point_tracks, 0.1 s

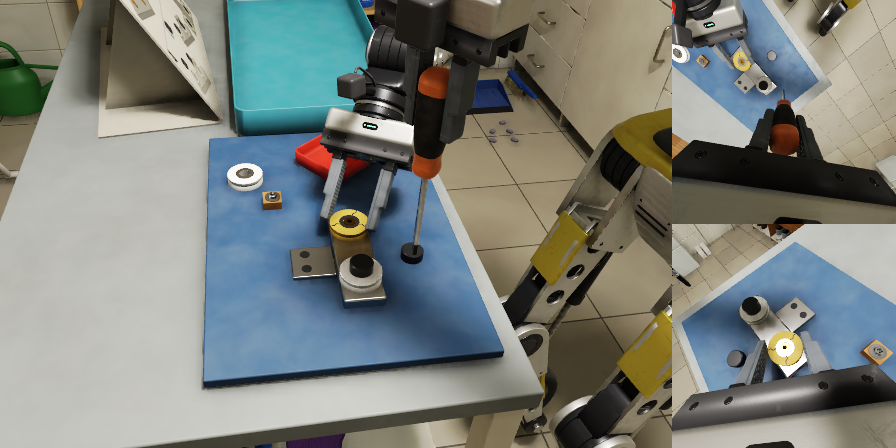R 17 -10 752, -27 96 -7, -94 -25 25, 46. L 84 -91 529, -2 76 65, 70 48 -54, 29. Camera 530, 2 -76 -65
0: (375.4, 120.5, 0.760)
1: (375.1, 221.1, 0.743)
2: (323.4, 207.9, 0.760)
10: (453.8, -27.7, 0.451)
11: (456.2, 127.7, 0.516)
12: (411.3, 105.6, 0.542)

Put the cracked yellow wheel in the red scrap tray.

0: (375.3, 108.2, 0.751)
1: (371.7, 208.9, 0.735)
2: (327.0, 198.0, 0.749)
10: (454.4, -28.2, 0.451)
11: (452.0, 124.9, 0.519)
12: (416.1, 107.3, 0.540)
